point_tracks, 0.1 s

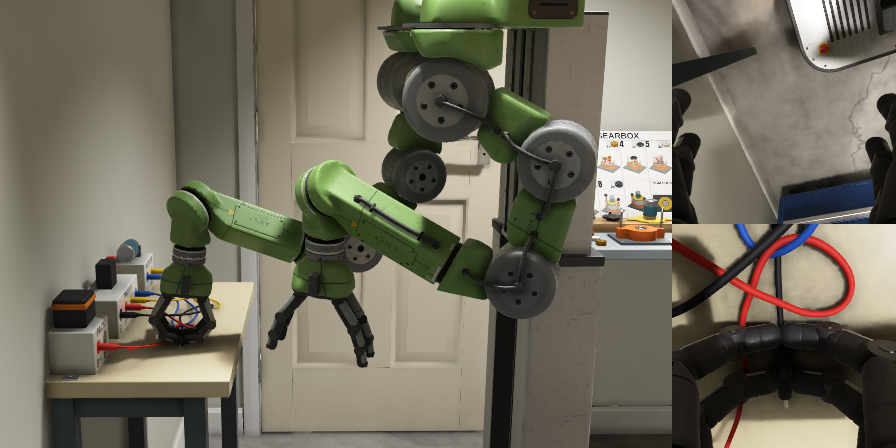R -284 214 1536, -13 97 20, 98 10 15, 0, tips 18 -8 132, 18 5 132, -18 11 130, -18 -12 131. L -24 190 1308, -5 95 30, 95 14 -29, 126, tips 18 74 147, 18 -74 147, -18 -74 147, -18 74 147. Base. Camera 550, 1 -98 -22
0: (186.0, 277.1, 1.512)
1: (174.7, 339.2, 1.535)
2: (185.7, 340.0, 1.538)
3: (0.018, -0.008, 0.132)
4: (0.018, 0.005, 0.132)
5: (-0.018, 0.011, 0.130)
6: (-0.018, -0.012, 0.131)
10: (322.7, 273.0, 1.272)
11: (364.1, 353.2, 1.287)
12: (276.3, 336.2, 1.330)
13: (0.018, 0.074, 0.147)
14: (0.018, -0.074, 0.147)
15: (-0.018, -0.074, 0.147)
16: (-0.018, 0.074, 0.147)
base: (0.000, 0.000, 0.000)

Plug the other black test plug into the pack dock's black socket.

0: (185.9, 273.8, 1.510)
1: (174.6, 336.0, 1.533)
2: (185.6, 336.9, 1.536)
3: (0.018, -0.001, 0.127)
4: (0.018, -0.006, 0.124)
5: (-0.018, 0.002, 0.125)
6: (-0.018, -0.002, 0.126)
10: (322.5, 273.0, 1.272)
11: (363.9, 353.2, 1.287)
12: (276.2, 336.2, 1.330)
